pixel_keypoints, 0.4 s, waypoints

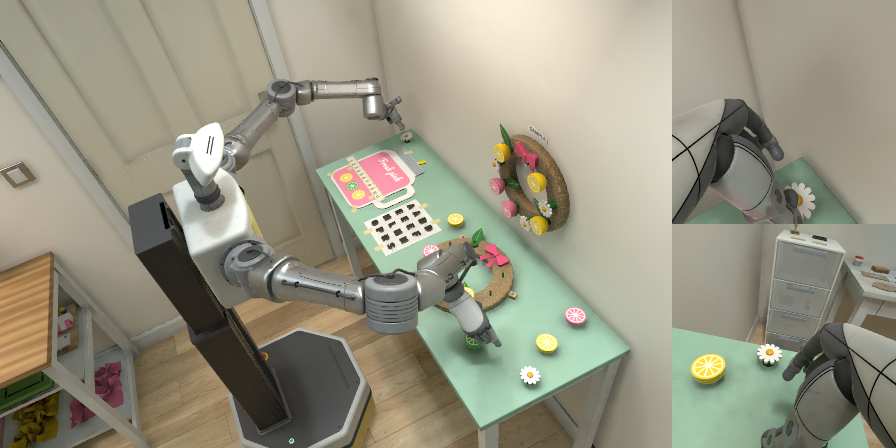R 405 278 1347, 58 50 64, 21 67 -72, 39, tips 12 13 135, 16 89 135, 7 47 80, -11 43 71. L 262 -401 2053, 64 49 59, 15 68 -72, 21, tips 15 -24 122, 17 -77 123, 7 -47 80, -11 -43 71. Base. Camera 1301, -21 -69 -70

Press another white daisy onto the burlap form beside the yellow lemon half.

R669688449683700450693727453t500500500i500500500m500500500r500500500 L547321500566352502563345498t500499500i500500500m500500500r500500500 B500500500
